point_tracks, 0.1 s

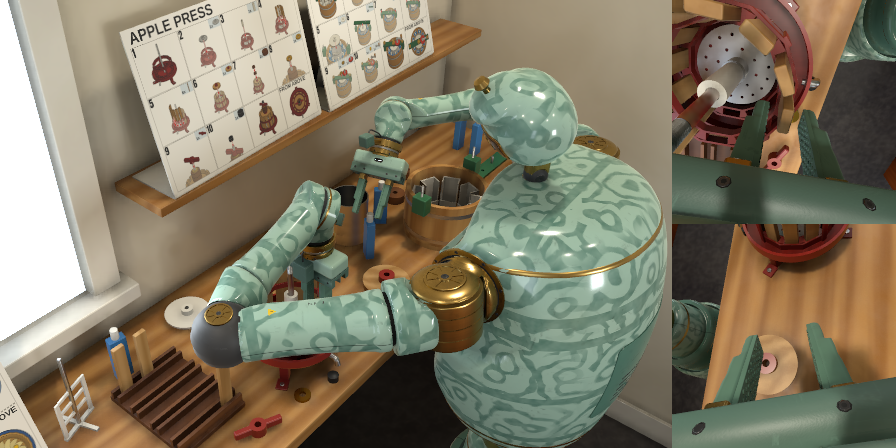R 67 -29 1514, -27 96 -4, -91 -25 32, 41. L -36 140 1309, 0 80 60, 77 38 -51, 28. Base. Camera 1057, 1 -81 -59
0: (382.0, 155.5, 1.518)
1: (380.0, 213.0, 1.504)
2: (353.5, 206.1, 1.523)
10: (314.8, 248.0, 1.238)
11: (325.7, 304.8, 1.297)
12: (305.9, 293.5, 1.321)
base: (0.000, 0.000, 0.000)

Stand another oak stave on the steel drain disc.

0: (382.1, 155.4, 1.518)
1: (380.1, 213.0, 1.504)
2: (353.6, 206.1, 1.523)
10: (310.0, 237.6, 1.221)
11: (321.1, 295.7, 1.281)
12: (301.2, 284.4, 1.305)
